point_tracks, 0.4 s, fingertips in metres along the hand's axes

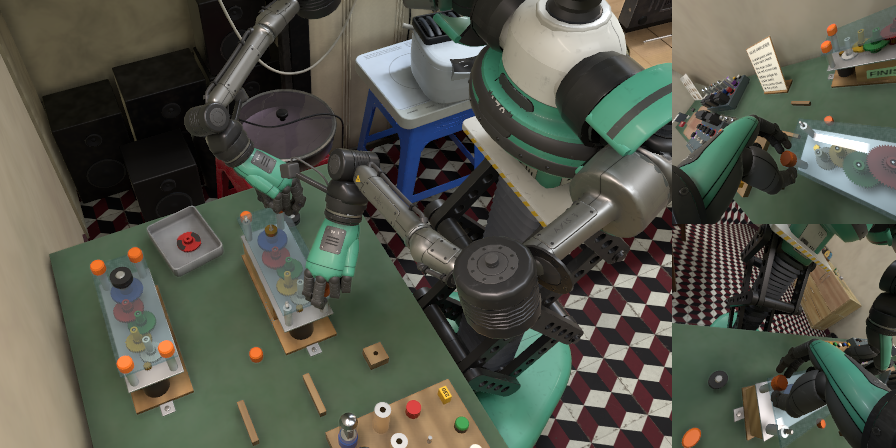R -105 -37 1248, 1 64 77, 97 19 -17, 27, tips 15 26 124, 24 68 126, 6 68 126, -10 40 66, -21 39 59. L -22 106 1130, 0 63 78, 33 -73 59, 28, tips 15 -25 124, 24 -68 125, 7 -68 125, -10 -40 66, -22 -40 59. Base. Camera 1085, 0 -63 -77
0: (272.9, 156.3, 1.156)
1: (265.8, 200.5, 1.252)
2: (290.1, 205.2, 1.244)
3 thumb: (0.015, 0.026, 0.124)
4 index: (0.024, 0.068, 0.126)
5 middle: (0.006, 0.068, 0.126)
6 ring: (-0.010, 0.040, 0.066)
7 little: (-0.021, 0.039, 0.059)
10: (320.8, 242.9, 1.037)
11: (326.9, 275.3, 1.144)
12: (317.0, 297.9, 1.116)
13 thumb: (0.015, -0.025, 0.124)
14 index: (0.024, -0.068, 0.125)
15 middle: (0.007, -0.068, 0.125)
16 ring: (-0.010, -0.040, 0.066)
17 little: (-0.022, -0.040, 0.059)
base: (0.000, 0.000, 0.000)

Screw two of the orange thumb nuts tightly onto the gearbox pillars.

0: (273.2, 156.8, 1.156)
1: (271.5, 202.5, 1.249)
2: (283.9, 203.4, 1.248)
3 thumb: (0.016, 0.033, 0.123)
4 index: (0.023, 0.061, 0.125)
5 middle: (0.006, 0.061, 0.125)
7 little: (-0.021, 0.039, 0.060)
10: (320.7, 242.1, 1.037)
11: (324.1, 277.6, 1.141)
12: (320.0, 294.8, 1.119)
13 thumb: (0.015, -0.032, 0.124)
14 index: (0.024, -0.061, 0.126)
15 middle: (0.007, -0.062, 0.125)
17 little: (-0.021, -0.040, 0.059)
